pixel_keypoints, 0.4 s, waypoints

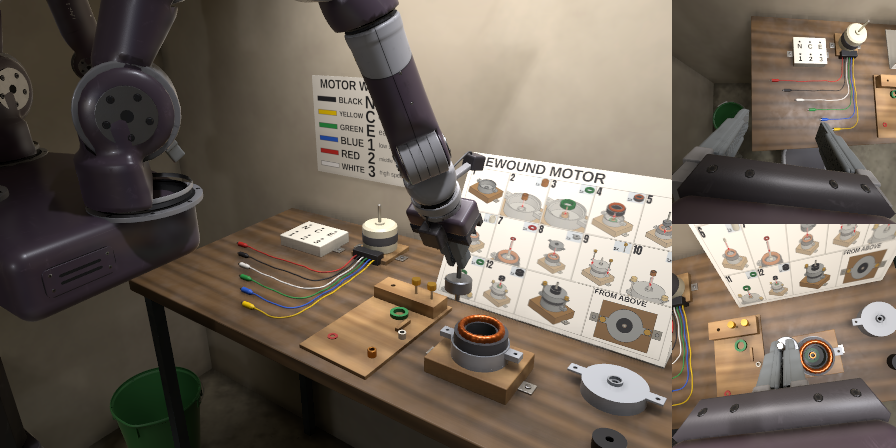R 194 52 884, 37 64 68, 77 21 -61, 7. L -361 -157 1178, 43 67 61, 64 25 -73, 94. Base. Camera 571, -5 -93 -37

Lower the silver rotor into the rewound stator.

R622500452638574449649580451 L293321500341395500319382500
